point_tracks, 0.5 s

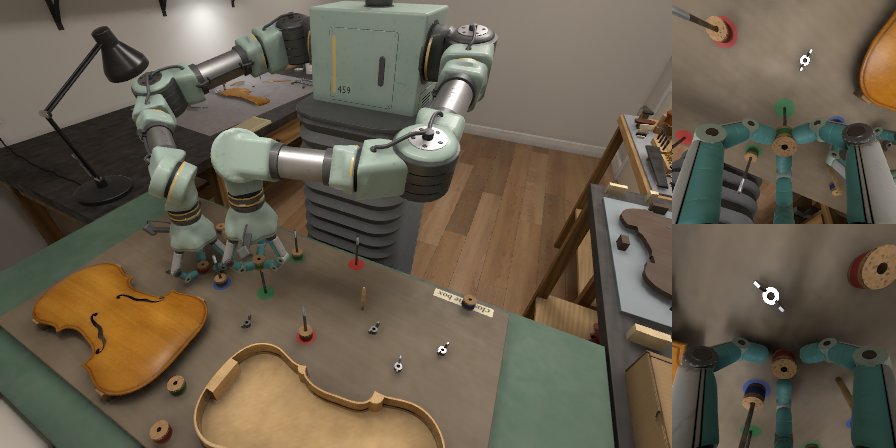R -301 105 760, 0 79 62, 55 -52 66, 39, tips 0 -27 133, 24 14 132, -24 14 132. L -151 82 657, 0 78 62, -82 36 -45, 20, tips 0 18 131, 15 -9 131, -16 -9 132. Base. Camera 1392, 0 -78 -62
0: (190.0, 227.8, 0.686)
1: (193.7, 276.3, 0.740)
2: (214.4, 260.8, 0.779)
3: (0.000, -0.027, 0.133)
4: (0.024, 0.014, 0.132)
5: (-0.024, 0.014, 0.132)
10: (249.7, 215.9, 0.583)
11: (250.1, 268.1, 0.648)
12: (268.6, 259.8, 0.666)
13: (0.000, 0.018, 0.131)
14: (0.015, -0.009, 0.131)
15: (-0.016, -0.009, 0.132)
base: (0.000, 0.000, 0.000)

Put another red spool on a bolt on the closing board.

0: (190.0, 227.8, 0.686)
1: (198.2, 273.0, 0.748)
2: (210.3, 263.9, 0.771)
3: (0.000, -0.015, 0.129)
4: (0.011, 0.007, 0.127)
5: (-0.012, 0.007, 0.127)
10: (254.4, 238.3, 0.616)
11: (257.7, 284.3, 0.685)
12: (268.7, 279.0, 0.696)
13: (0.000, 0.013, 0.128)
14: (0.006, -0.004, 0.125)
15: (-0.009, -0.005, 0.128)
